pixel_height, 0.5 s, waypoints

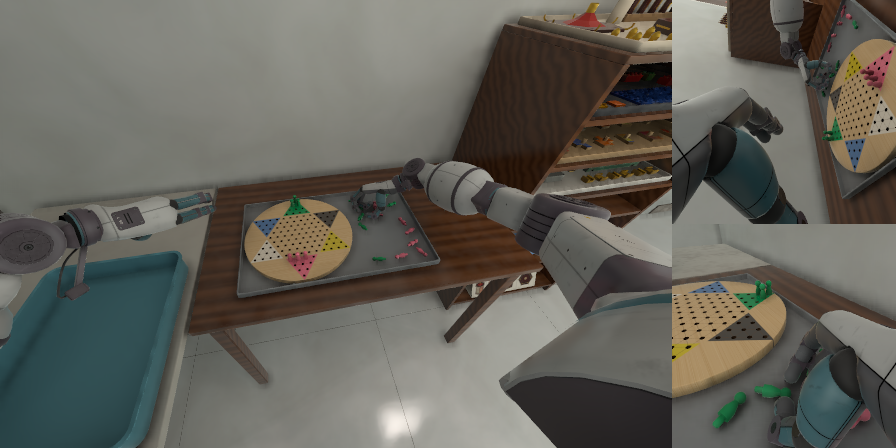R 102 675 691, -36 85 -39, -81 -7 59, 9, tips 25 38 133, 26 79 135, 8 54 93. L -373 418 422, -10 66 75, -92 22 -32, 119, tips 21 14 152, 30 -130 154, 6 -130 154. Base. Camera 684, 0 72 69, 100 0 0

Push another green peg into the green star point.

R361216000498499499494t499504500i500497500m500501500 L179216266500500500500t500500500i500500500m500500500 B500500500
